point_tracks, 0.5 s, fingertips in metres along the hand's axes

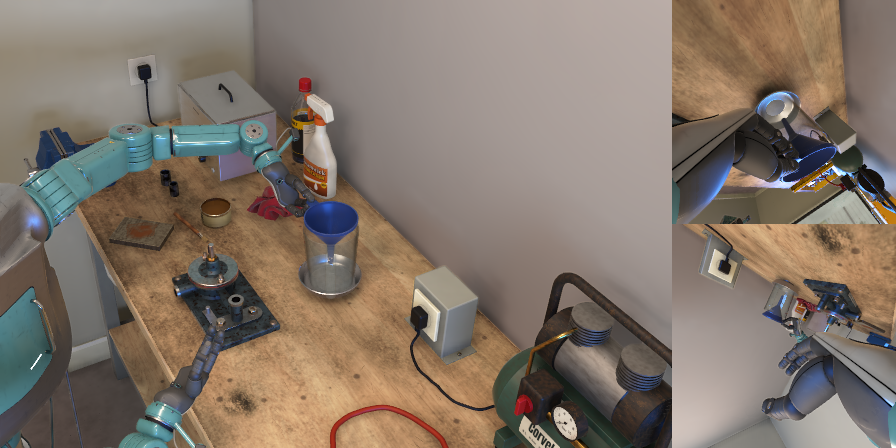R -218 207 1460, 43 -88 -23, 11 -20 97, 50, tips 15 14 124, 21 79 125, 4 79 125. L -58 -47 1860, 61 34 -72, -6 -88 -47, 0, tips 16 -36 125, 24 -47 125, 3 -49 125. Camera 1269, 2 -80 -60
0: (184.7, 396.8, 1.487)
1: (205.9, 347.2, 1.426)
2: (215.8, 333.8, 1.494)
3 thumb: (0.015, 0.014, 0.124)
4 index: (0.021, 0.079, 0.125)
5 middle: (0.004, 0.079, 0.125)
10: (279.3, 185.8, 1.947)
11: (308.8, 198.2, 1.856)
12: (309.5, 206.2, 1.865)
13 thumb: (0.016, -0.036, 0.125)
14 index: (0.024, -0.047, 0.125)
15 middle: (0.003, -0.049, 0.125)

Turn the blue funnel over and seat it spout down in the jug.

0: (184.6, 396.9, 1.487)
1: (205.8, 347.3, 1.426)
2: (215.7, 333.9, 1.494)
10: (279.2, 197.0, 1.964)
11: (308.2, 206.3, 1.870)
12: (309.2, 214.5, 1.878)
13 thumb: (0.019, -0.059, 0.116)
14 index: (0.019, -0.036, 0.119)
15 middle: (0.004, -0.043, 0.122)
